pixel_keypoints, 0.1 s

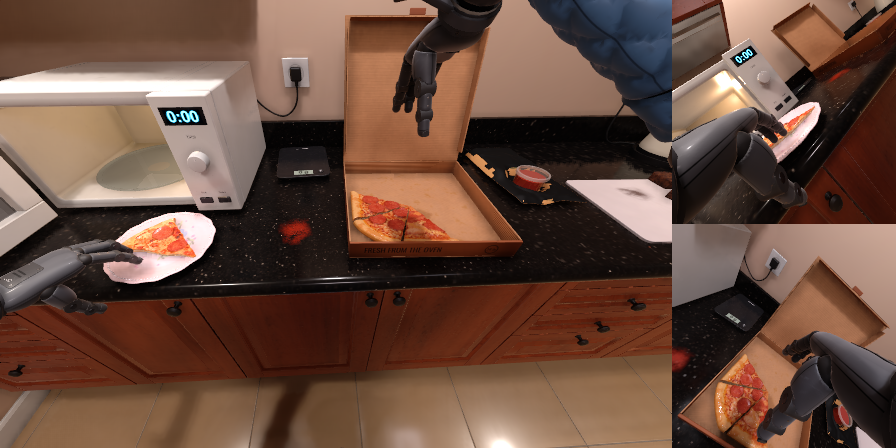R 127 -182 406, 0 75 66, -5 -66 75, 96, tips 17 -13 122, 29 106 124, 6 107 125, -18 107 121. L -419 110 461, 17 39 91, -34 89 -32, 82, tips 17 2 123, 28 -96 125, 6 -96 125, -17 -96 121. Camera 1318, 0 -75 -66

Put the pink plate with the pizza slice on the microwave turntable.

R593197500586355500566321500 L204570518265629514299553513t500500500i500500500m500500500r500499500
